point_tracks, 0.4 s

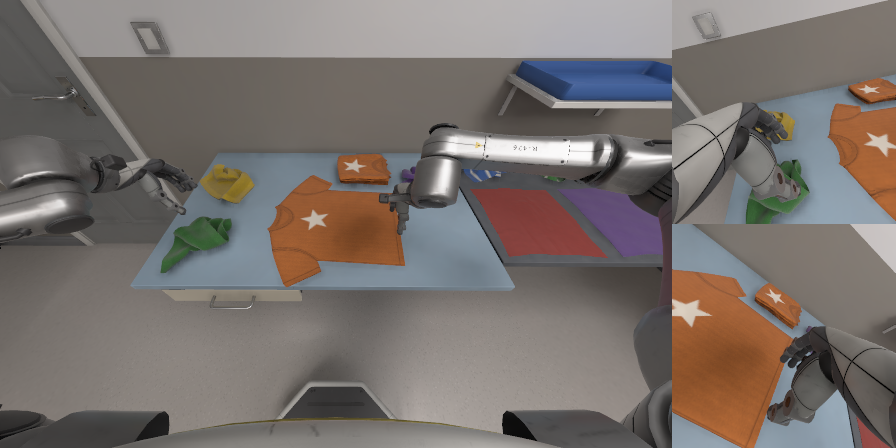R 171 -16 629, 0 67 74, 7 -74 67, 69, tips 12 8 134, 25 93 136, 6 94 135, -11 95 131. L -376 -69 560, 39 52 76, 19 77 -61, 69, tips 12 -8 134, 25 -93 135, 6 -94 135, -11 -94 131. Base. Head 0 48. Camera 1342, 0 -67 -74
0: (406.0, 183.1, 0.540)
1: (397.8, 229.4, 0.600)
2: (394.4, 206.4, 0.659)
3: (0.012, 0.008, 0.134)
4: (0.025, 0.093, 0.136)
5: (0.006, 0.094, 0.135)
6: (-0.011, 0.095, 0.131)
10: (132.9, 160.3, 0.468)
11: (180.3, 208.3, 0.532)
12: (188.4, 183.6, 0.587)
13: (0.012, -0.008, 0.134)
14: (0.025, -0.093, 0.135)
15: (0.006, -0.094, 0.135)
16: (-0.011, -0.094, 0.131)
base: (0.000, 0.000, 0.000)
head: (-0.001, 0.837)

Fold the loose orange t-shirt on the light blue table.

0: (405.9, 183.2, 0.541)
1: (397.8, 229.5, 0.600)
2: (394.3, 206.4, 0.660)
4: (0.025, 0.094, 0.136)
5: (0.006, 0.093, 0.135)
6: (-0.011, 0.094, 0.131)
10: (178.2, 166.1, 0.512)
11: (216.5, 210.8, 0.570)
12: (220.1, 189.6, 0.629)
13: (0.012, -0.009, 0.134)
14: (0.025, -0.093, 0.136)
